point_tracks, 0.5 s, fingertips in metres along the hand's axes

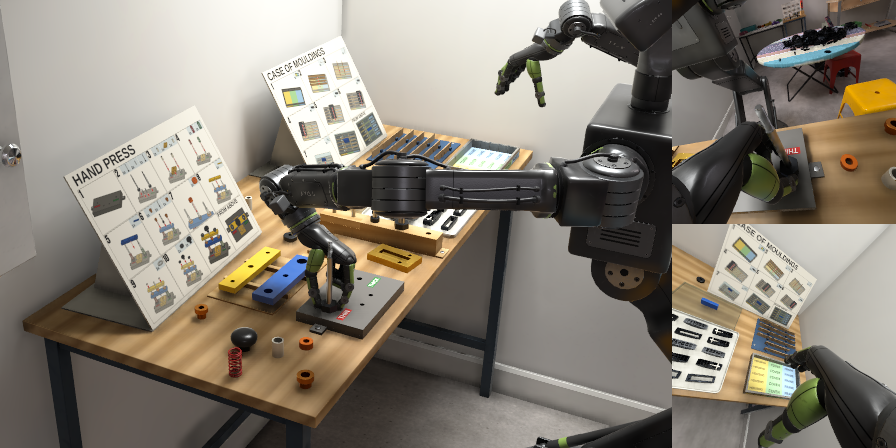R 425 -295 2014, -3 90 43, -69 -33 65, 96, tips 15 -12 123, 21 106 124, 4 106 125, -13 107 122, -28 104 102. L -11 138 1545, -8 99 7, -99 -9 14, 13, tips 16 -27 124, 15 -65 125, 7 -45 63, -10 -42 56, -22 -41 51. Base. Camera 828, 2 -90 -43
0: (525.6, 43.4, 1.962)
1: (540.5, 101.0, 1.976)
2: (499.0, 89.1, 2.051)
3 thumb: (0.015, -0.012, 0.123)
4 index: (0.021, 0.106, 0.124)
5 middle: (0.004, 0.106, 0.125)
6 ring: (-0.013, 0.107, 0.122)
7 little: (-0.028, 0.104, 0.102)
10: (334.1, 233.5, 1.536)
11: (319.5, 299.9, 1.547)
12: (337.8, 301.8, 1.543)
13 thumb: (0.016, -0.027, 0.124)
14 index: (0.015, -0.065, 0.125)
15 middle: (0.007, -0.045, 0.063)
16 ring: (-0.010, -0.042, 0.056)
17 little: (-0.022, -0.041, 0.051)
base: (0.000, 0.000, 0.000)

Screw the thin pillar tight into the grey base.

0: (525.7, 43.4, 1.962)
1: (540.5, 100.9, 1.977)
2: (499.1, 89.1, 2.052)
10: (352.3, 237.5, 1.523)
11: (327.0, 298.2, 1.551)
12: (334.1, 302.8, 1.537)
13 thumb: (0.016, -0.050, 0.117)
14 index: (0.018, -0.046, 0.118)
17 little: (-0.021, -0.041, 0.052)
